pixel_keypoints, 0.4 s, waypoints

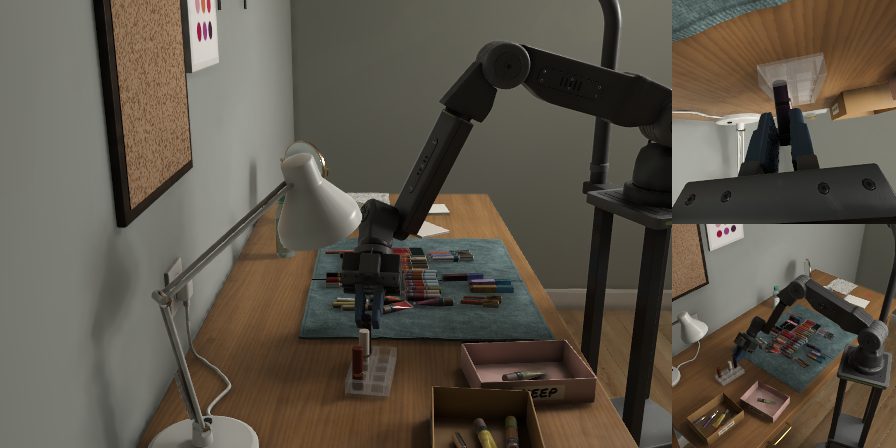R 51 151 1153, -11 88 -46, 99 4 -17, 15. Camera 1247, -1 -96 -29

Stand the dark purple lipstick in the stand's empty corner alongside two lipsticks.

R537546502522646502539647503
